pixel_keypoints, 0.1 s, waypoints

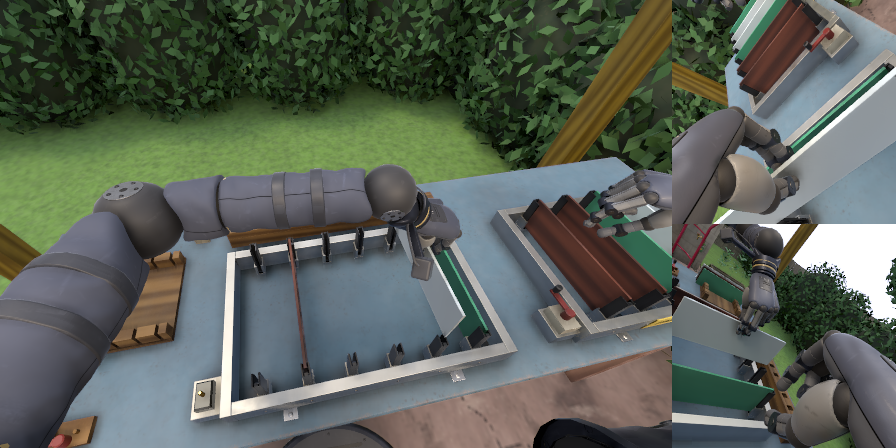R 450 4 500, -49 47 74, -84 -48 -25, 10, tips 15 29 125, 15 65 125, 6 43 74, -10 41 66, -21 39 60. L 170 48 560, -2 48 88, -98 17 -11, 0, tips 15 -39 124, 23 -54 125, 7 -54 125, -10 -42 56, -22 -42 51. Base. Camera 660, 0 -65 -76

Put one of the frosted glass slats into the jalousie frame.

R855443499765507498756497501t500501499i500499500m500500500r500500500l500500500 L607491508583539506592536505t501479491i499510496m499510495r500500500l501501500 B500500500
